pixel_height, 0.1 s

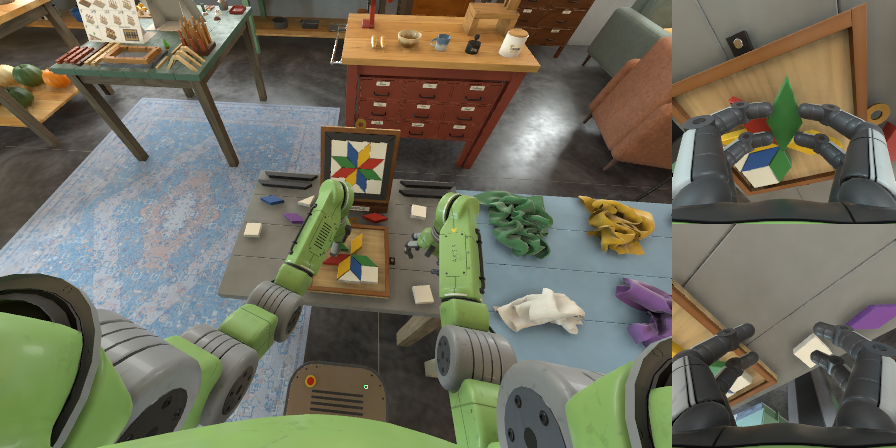R 274 717 347, -1 100 0, 76 1 -65, 61, tips 19 -38 140, 18 39 140, -18 39 140, -18 -39 140. L -1 753 421, 0 100 0, 44 0 90, 24, tips 18 21 130, 18 -19 130, -18 -19 131, -18 19 131. Base. Camera 802, 0 83 56, 100 0 0

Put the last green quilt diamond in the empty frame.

R426260084499501499501t500500500i500500500m500500500r500500500 L336244049500503500485t500496498i500508496m500508496r500490496 B500500500
